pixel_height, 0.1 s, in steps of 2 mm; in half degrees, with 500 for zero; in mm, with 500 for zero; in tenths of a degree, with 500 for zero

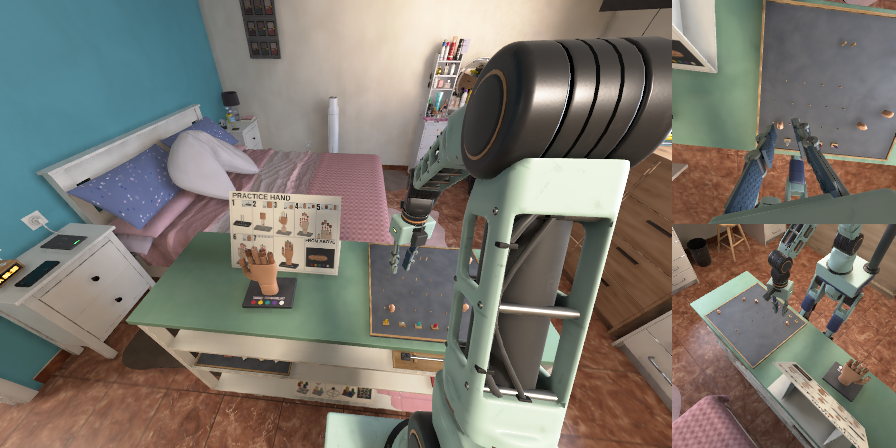R 196 544 452, -1 100 -1, 96 1 28, 30. Base. Camera 1543, 0 65 76, 100 0 0

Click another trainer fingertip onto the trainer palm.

R417268490501517499500 B500500500
